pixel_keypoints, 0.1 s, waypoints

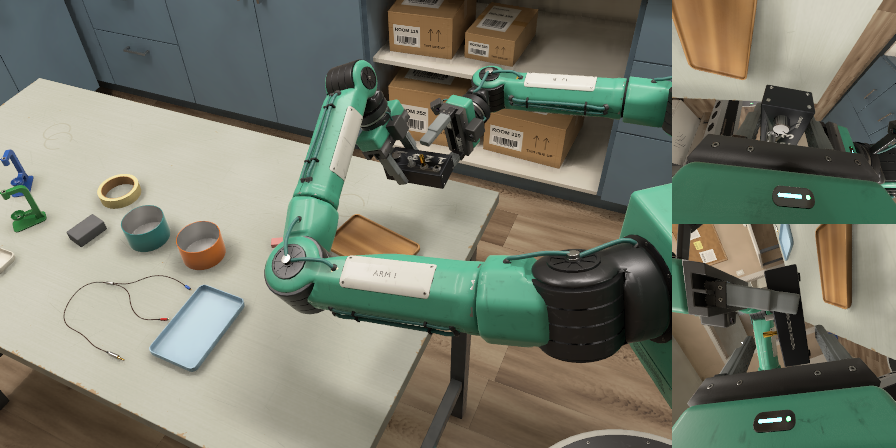R 184 -124 1253, -61 71 -36, 30 63 72, 89. L 140 -112 1278, 54 66 52, 45 -75 48, 58. Camera 968, -10 -71 -70

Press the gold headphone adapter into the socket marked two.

R623352493583384493594443494 L538344499576394497563431501
